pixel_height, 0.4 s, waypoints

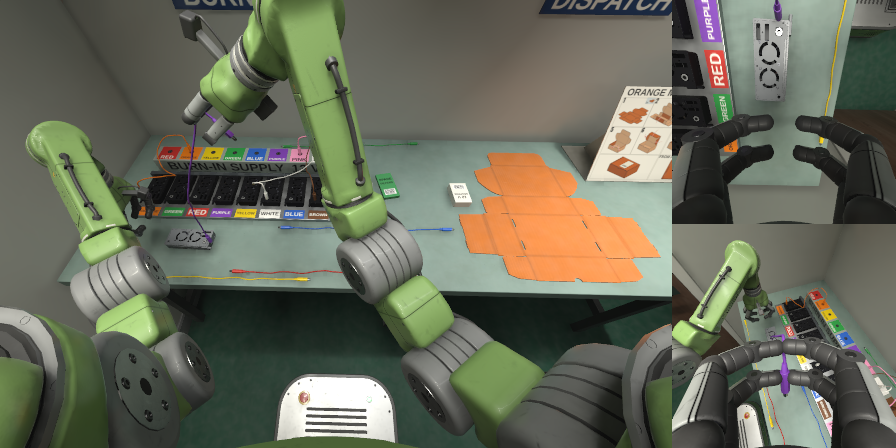R -209 273 398, -69 67 27, 35 -2 94, 0, tips 18 -7 130, 18 5 131, -18 10 129, -18 -10 129. L -509 582 401, 0 100 0, -2 0 -100, 21, tips 18 18 131, 18 -18 130, -18 -18 130, -18 18 130. Base. Camera 707, 0 82 57, 100 0 0

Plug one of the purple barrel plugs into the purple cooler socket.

R251143387497495488500t500518486i500472475m500475480r500526480 L140223126500500500500t500500500i500500500m500500500r500500500 B500500500
